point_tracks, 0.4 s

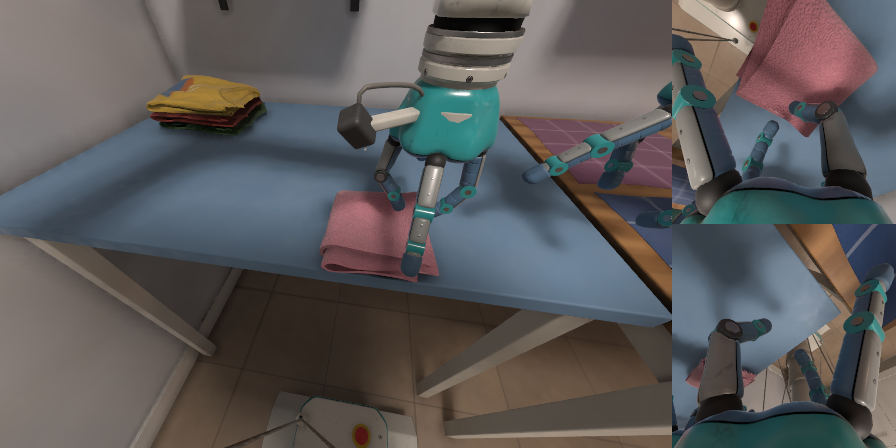R 290 -27 220, -1 69 72, -17 71 -68, 41, tips 0 -27 123, 92 0 112, 0 27 123, -96 0 108. L 92 -22 259, 0 69 72, -95 -22 21, 21, tips 0 17 123, 96 0 108, 0 -18 123, -96 0 109. Base. Head 9 46. Camera 1030, 0 -70 -72
0: (826.1, 37.3, 0.133)
1: (610.1, 177.5, 0.240)
2: (655.8, 216.7, 0.199)
3: (0.000, -0.027, 0.123)
4: (0.092, 0.000, 0.112)
5: (0.000, 0.027, 0.123)
6: (-0.096, 0.000, 0.108)
10: (453.2, 86.2, 0.173)
11: (396.4, 200.3, 0.264)
12: (432.6, 207.3, 0.255)
13: (0.000, 0.017, 0.123)
14: (0.096, 0.000, 0.108)
15: (0.000, -0.018, 0.123)
16: (-0.096, 0.000, 0.109)
base: (0.000, 0.000, 0.000)
head: (0.151, 0.801)

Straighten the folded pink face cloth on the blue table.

0: (826.3, 37.2, 0.133)
1: (610.2, 177.5, 0.240)
2: (655.9, 216.7, 0.199)
4: (0.096, 0.000, 0.108)
10: (419.0, 88.9, 0.176)
11: (381.1, 201.0, 0.266)
12: (403.0, 207.5, 0.258)
13: (0.000, 0.008, 0.123)
15: (0.000, -0.010, 0.123)
16: (-0.096, 0.000, 0.108)
